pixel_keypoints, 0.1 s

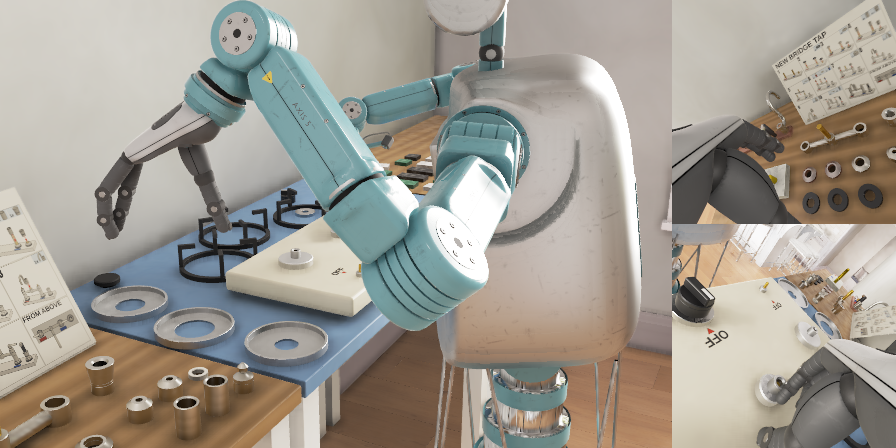R 9 -14 1732, 2 95 32, -39 30 -87, 17, tips 15 23 124, 15 67 124, 6 43 74. L -182 -1 890, 2 94 33, 100 -1 -1, 96, tips 15 12 123, 21 -106 124, 4 -106 125. Base. Camera 628, -2 -95 -33

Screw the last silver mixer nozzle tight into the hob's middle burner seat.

R506407498510487496505492500t500500500i501497499m500500500 L323334500 B500500500
